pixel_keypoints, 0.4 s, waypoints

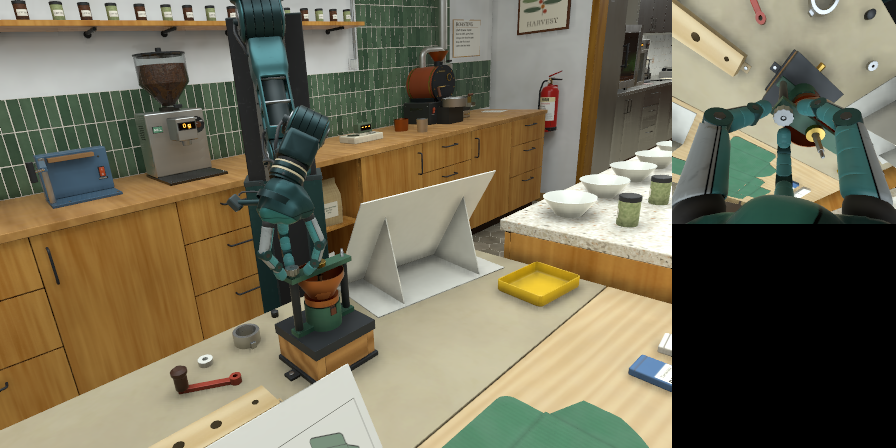R -77 75 787, 8 94 32, 67 -29 68, 37, tips 0 -26 153, 23 13 153, -23 14 153. Base. Camera 1334, -8 -94 -32

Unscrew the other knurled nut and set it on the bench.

R449465501446568504465555496t500502500i496498500m502498500 B500500500
